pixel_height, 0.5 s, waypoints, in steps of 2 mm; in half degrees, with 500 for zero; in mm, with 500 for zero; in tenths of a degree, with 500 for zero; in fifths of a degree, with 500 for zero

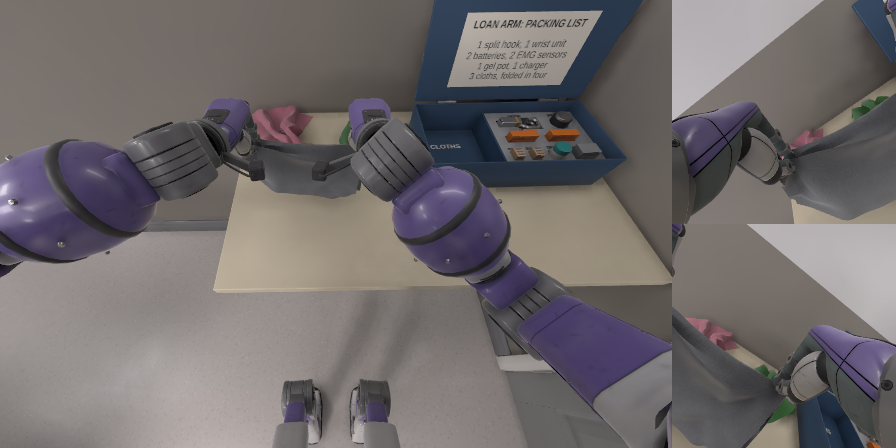R 41 343 377, -1 91 42, -3 -42 91, 0, tips 14 42 123, 21 48 125, 2 49 125, -12 47 122. L -159 342 378, 1 91 42, -3 42 -91, 0, tips 15 -35 124, 21 -48 125, 3 -45 125, -13 -47 122. Base. Head 0 60. Camera 1286, 0 87 50, 100 0 0

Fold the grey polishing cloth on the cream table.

Rt505527486i499484492m502492496r500501500 Lt503471487i497519490m502508496r500500500 B500500500
